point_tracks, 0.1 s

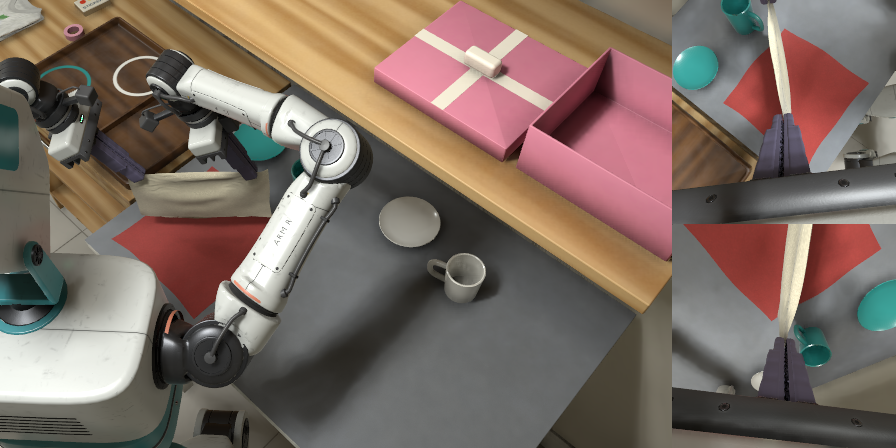R -158 -97 1234, 35 50 79, -2 -84 54, 2. L -364 -93 1232, 49 48 73, 2 83 -56, 2. Camera 1140, -1 -57 -82
0: (215.7, 129.8, 1.138)
1: (247.6, 174.7, 1.228)
2: (248.2, 165.0, 1.240)
10: (84.6, 133.9, 1.145)
11: (133.7, 176.6, 1.226)
12: (135.4, 167.1, 1.239)

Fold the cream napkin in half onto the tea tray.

0: (209.0, 120.7, 1.150)
1: (241.6, 162.3, 1.244)
2: (241.3, 151.5, 1.256)
10: (78.8, 130.7, 1.149)
11: (129.1, 169.7, 1.236)
12: (129.9, 160.3, 1.247)
